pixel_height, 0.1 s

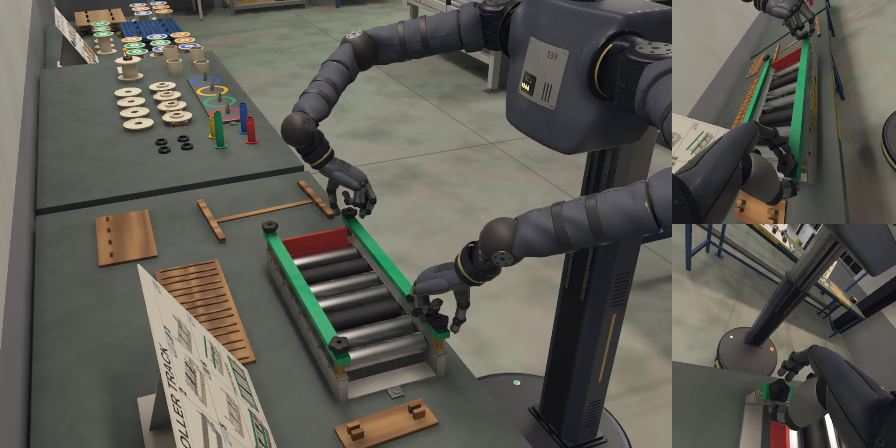R 19 715 1344, 0 100 0, 100 0 -6, 40, tips 15 19 124, 24 74 125, 6 74 126, -10 41 66, -21 39 59. L 166 716 946, 1 100 -1, 79 -1 -61, 40, tips 15 -20 125, 24 -74 125, 6 -74 125, -10 -40 66, -22 -39 59. Base. Camera 830, -1 49 87, 100 2 0

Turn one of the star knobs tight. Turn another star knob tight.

R349210116500473500501t500500500i500500500m500499500r500500499l500500500 L440318115501474501499t500500500i500500500m500500500r500500500l500500500 B500500500
